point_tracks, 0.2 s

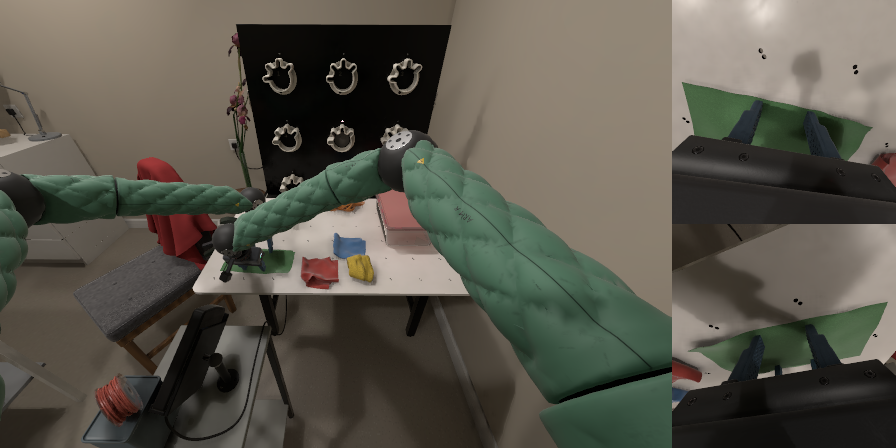R -286 150 845, 3 52 86, -100 -5 6, 56. L -281 94 924, -1 82 57, 100 5 -6, 56. Base. Head 2 36. Camera 642, 0 -80 -60
0: (240.4, 251.8, 0.742)
1: (263.6, 266.8, 0.843)
2: (242.3, 265.4, 0.847)
10: (255.6, 221.6, 0.856)
11: (271.0, 248.3, 0.922)
12: (251.5, 247.1, 0.926)
base: (0.000, 0.000, 0.000)
head: (0.035, 0.630)

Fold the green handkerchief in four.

0: (240.9, 252.5, 0.745)
1: (262.4, 267.6, 0.845)
2: (244.0, 266.5, 0.850)
10: (255.6, 222.7, 0.859)
11: (270.4, 249.1, 0.924)
12: (252.5, 248.2, 0.929)
head: (0.034, 0.628)
